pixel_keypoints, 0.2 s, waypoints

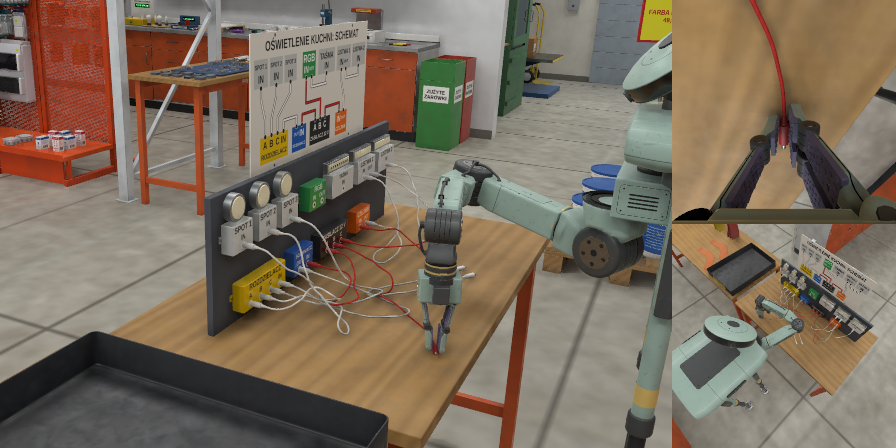R 202 239 1516, -3 96 29, 100 3 -2, 10. Base. Camera 729, 3 -95 -32

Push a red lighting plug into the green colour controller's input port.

R601575496593658496603658496
